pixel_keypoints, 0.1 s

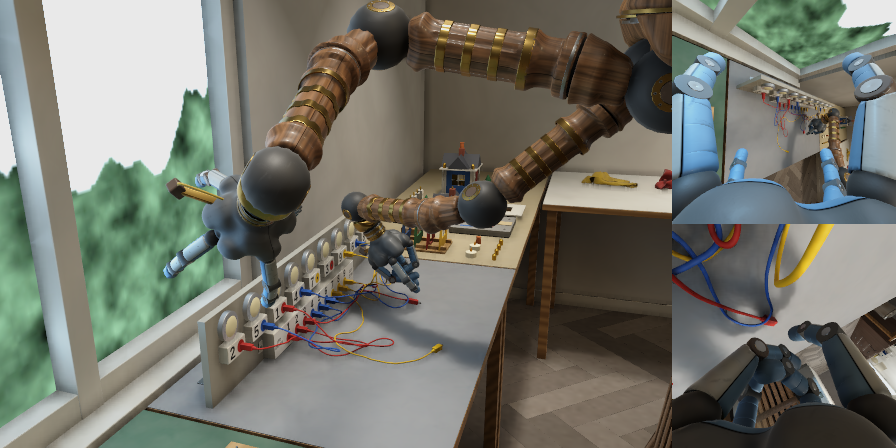R 223 172 1788, 60 78 19, 80 -56 -22, 0, tips 0 19 150, 22 0 179, 0 -24 110, -22 0 179. L -161 25 1005, -32 27 91, -49 -87 8, 195, tips 0 110 179, 110 0 179, 0 -110 179, -110 0 179. Base. Camera 747, -3 -96 -29

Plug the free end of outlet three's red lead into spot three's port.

R553546501574597501580592501t500504496i500500500m500498504r500500500 L413491500 B500500500
